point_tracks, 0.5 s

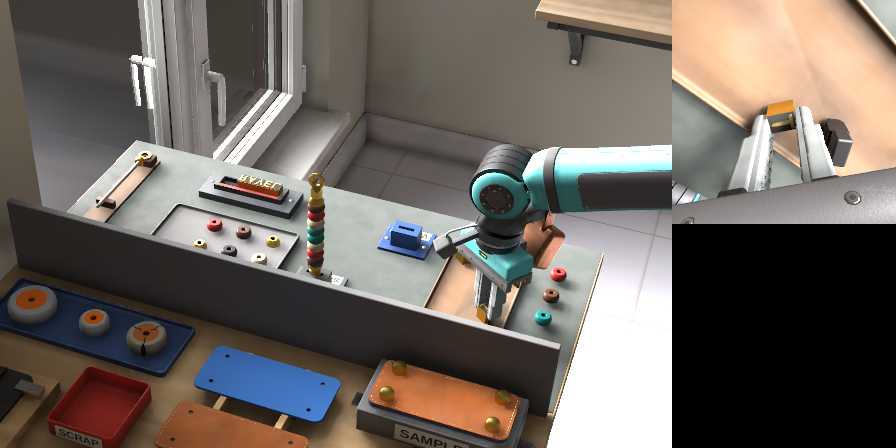R 227 121 1666, -2 80 60, -54 -52 66, 19. Base. Camera 1127, 3 -80 -60
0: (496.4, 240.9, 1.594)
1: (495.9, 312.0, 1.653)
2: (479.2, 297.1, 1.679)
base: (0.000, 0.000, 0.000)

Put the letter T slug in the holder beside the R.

0: (493.4, 210.1, 1.574)
1: (491.7, 281.3, 1.637)
2: (477.3, 270.0, 1.657)
